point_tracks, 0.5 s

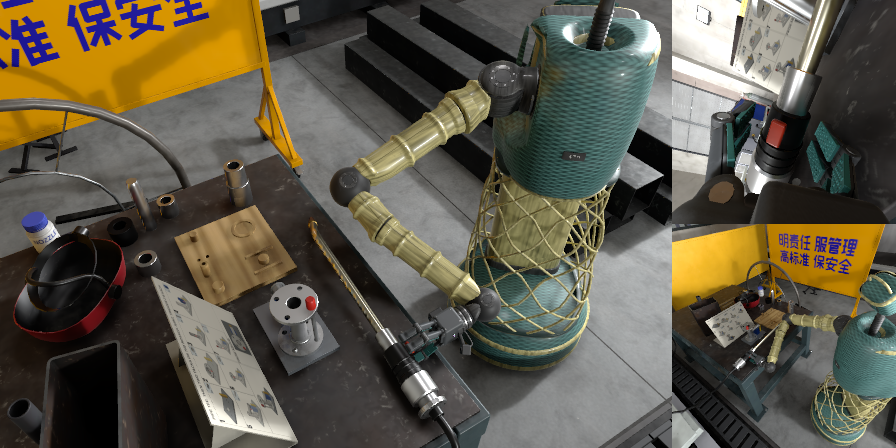R 178 311 1326, -87 45 -21, 11 59 80, 80. Base. Camera 1226, -6 -71 -71
0: (446.9, 324.9, 1.352)
1: (407.0, 340.4, 1.286)
2: (407.1, 356.8, 1.366)
base: (0.000, 0.000, 0.000)

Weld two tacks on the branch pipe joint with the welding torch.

0: (428.7, 335.0, 1.339)
1: (387.9, 350.2, 1.271)
2: (388.3, 367.1, 1.350)
